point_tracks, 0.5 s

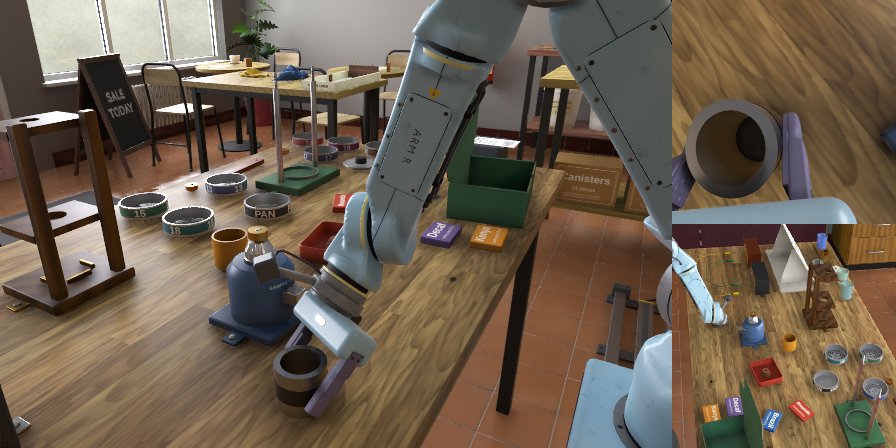R -56 163 581, -57 82 -4, -53 -32 78, 64. Camera 401, -1 -92 -39
0: (345.5, 279.0, 0.586)
1: (303.9, 387.5, 0.548)
2: (270.0, 347.3, 0.614)

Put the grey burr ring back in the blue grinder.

0: (345.4, 279.4, 0.586)
1: (300.8, 384.3, 0.553)
2: (272.4, 350.7, 0.608)
